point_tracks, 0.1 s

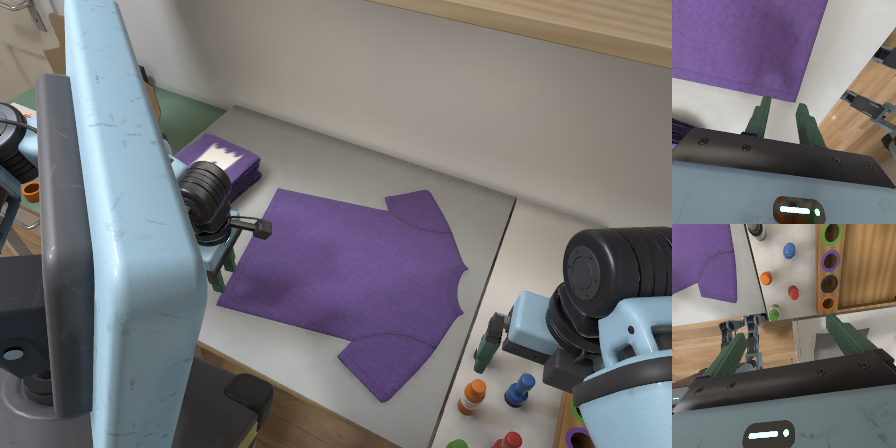R 224 176 511, -2 67 74, 92 30 -25, 110. L -201 94 821, -1 67 74, -27 71 -65, 36. Base. Camera 743, 2 -67 -74
0: (579.4, 326.7, 0.422)
1: (477.0, 358.7, 0.527)
2: (596.6, 403.3, 0.495)
10: (210.9, 231.1, 0.732)
11: (216.6, 287.5, 0.803)
12: (230.0, 263.1, 0.839)
base: (0.000, 0.000, 0.000)

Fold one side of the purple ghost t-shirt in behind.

0: (583.6, 333.3, 0.422)
1: (479.1, 362.8, 0.527)
2: (598.1, 407.8, 0.496)
10: (211.0, 231.1, 0.732)
11: (216.6, 287.5, 0.803)
12: (230.1, 263.0, 0.839)
